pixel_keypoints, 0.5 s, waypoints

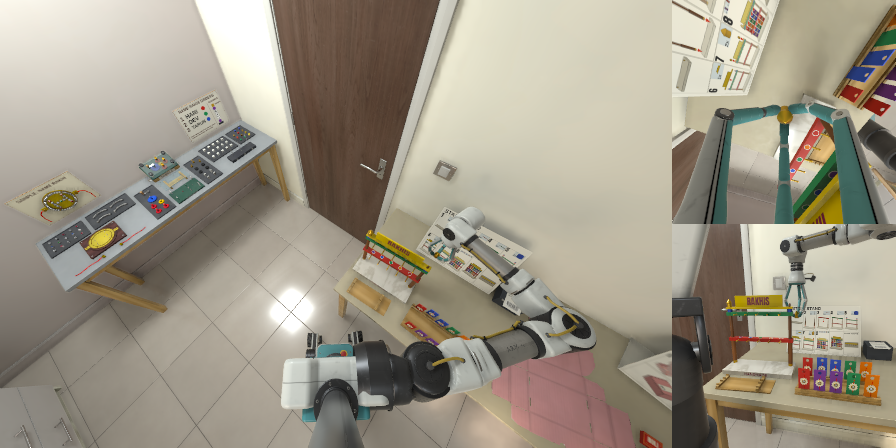R 466 140 1028, 1 52 85, -68 63 -38, 15, tips 0 -12 199, 12 7 199, -13 8 199. Base. Camera 1196, -1 -53 -85

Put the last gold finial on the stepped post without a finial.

R611534368600551380598557383t500512496i483492493m518489492 B500500500
